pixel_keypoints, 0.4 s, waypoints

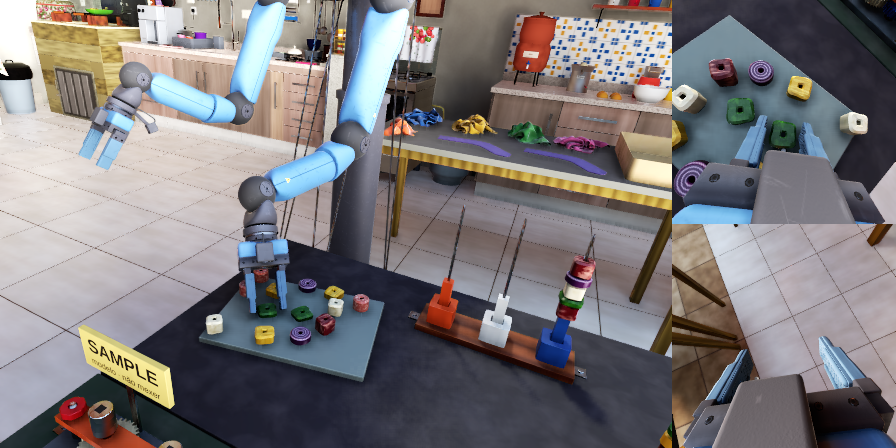R -592 -162 1055, -43 90 -5, -75 -33 58, 94. L -131 156 824, 13 97 -22, -96 7 -27, 46. Base. Camera 536, 6 -90 -43

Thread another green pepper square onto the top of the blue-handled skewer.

R282336500 L425528500418621502444616498 B500500500
